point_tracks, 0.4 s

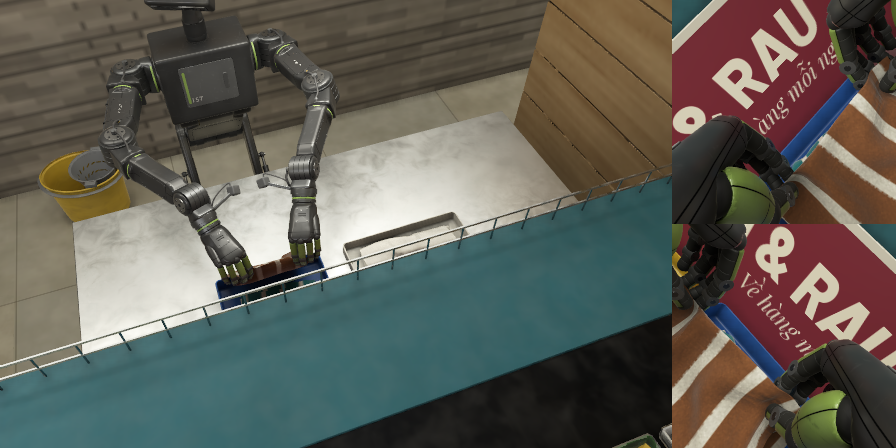R -231 124 1412, 18 76 63, 62 41 -67, 0, tips 21 46 121, 25 60 126, 5 57 125, -13 52 122, -27 54 109. L -92 84 1438, 3 81 59, 2 -59 81, 0, tips 16 -46 121, 19 -60 125, 3 -58 125, -13 -53 122, -27 -55 110. Base. Camera 2164, -2 -64 -77
0: (226.7, 237.1, 1.337)
1: (239.3, 271.4, 1.419)
2: (243.4, 275.2, 1.405)
3: (0.021, 0.046, 0.121)
4: (0.025, 0.060, 0.126)
5: (0.005, 0.057, 0.125)
6: (-0.013, 0.052, 0.122)
7: (-0.027, 0.054, 0.109)
10: (295.3, 217.5, 1.367)
11: (298.8, 253.9, 1.446)
12: (298.2, 259.0, 1.429)
13: (0.016, -0.046, 0.121)
14: (0.019, -0.060, 0.125)
15: (0.003, -0.058, 0.125)
16: (-0.013, -0.053, 0.122)
17: (-0.027, -0.055, 0.110)
base: (0.000, 0.000, 0.000)

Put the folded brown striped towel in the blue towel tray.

0: (227.5, 242.9, 1.338)
1: (241.0, 277.9, 1.417)
2: (245.1, 281.5, 1.403)
3: (0.019, 0.070, 0.108)
4: (0.019, 0.039, 0.118)
5: (0.005, 0.047, 0.120)
6: (-0.013, 0.053, 0.122)
10: (298.1, 222.9, 1.369)
11: (301.0, 260.3, 1.444)
12: (300.4, 265.2, 1.428)
13: (0.019, -0.069, 0.108)
14: (0.020, -0.040, 0.117)
15: (0.004, -0.050, 0.121)
16: (-0.013, -0.052, 0.122)
